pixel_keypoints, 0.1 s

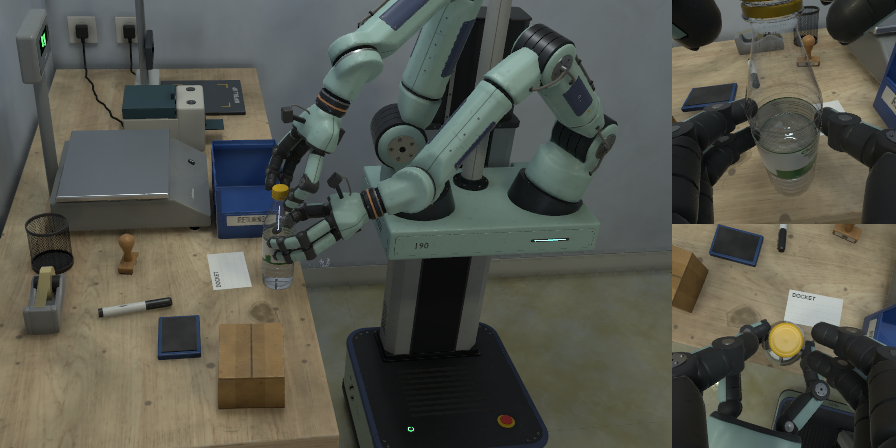R -96 -61 1535, -47 83 31, -36 -50 79, 48, tips 0 -36 176, 15 35 178, -15 34 178. L -109 27 1584, -93 35 8, -11 -50 86, 52, tips 0 40 176, 15 -34 178, -15 -35 178. Camera 965, 6 -85 -52

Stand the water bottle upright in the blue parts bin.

R479369501454463502443440498t500500500i500499500m500500500 L501487500443508496444530504t500479495i500516496m500516497
